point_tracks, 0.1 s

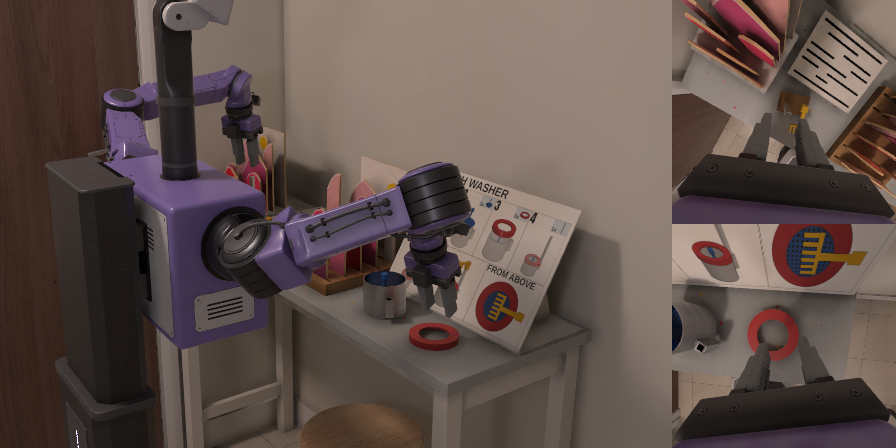R 201 157 1740, 21 82 54, 76 21 -61, 41. L -229 -165 2325, 10 88 47, 84 18 -51, 35. Base. Camera 1595, 0 -95 -32
0: (429.4, 254.8, 1.675)
1: (425.5, 300.0, 1.759)
2: (451.9, 308.4, 1.722)
10: (239.5, 115.8, 2.269)
11: (254.9, 160.6, 2.311)
12: (238.1, 157.6, 2.339)
base: (0.000, 0.000, 0.000)

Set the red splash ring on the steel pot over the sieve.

0: (432.2, 259.3, 1.668)
1: (430.0, 304.4, 1.752)
2: (455.6, 313.4, 1.712)
10: (239.5, 115.9, 2.269)
11: (254.9, 160.7, 2.311)
12: (238.1, 157.7, 2.339)
